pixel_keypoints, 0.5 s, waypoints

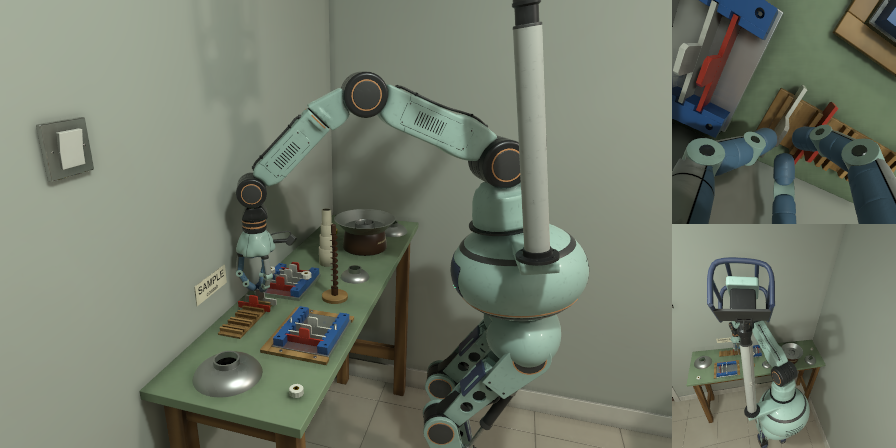R -199 155 1291, 1 94 33, -33 32 -89, 16, tips 0 -15 147, 14 8 147, -13 8 147. Base. Camera 634, -2 -94 -33

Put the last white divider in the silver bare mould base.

R419532504424593499421599508t500503500i491495500m503498500 B499500500
